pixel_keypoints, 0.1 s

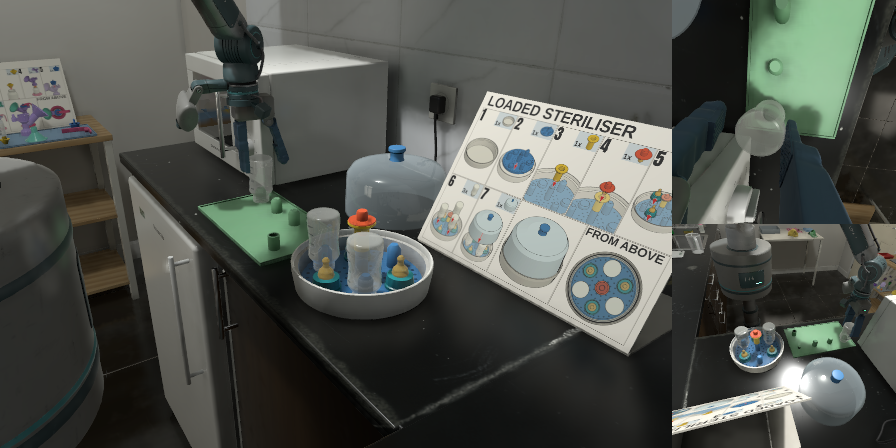R -187 -125 1176, 1 91 41, -92 17 -36, 68. Camera 458, -1 -91 -41

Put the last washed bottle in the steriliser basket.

R408329501426410496399415505
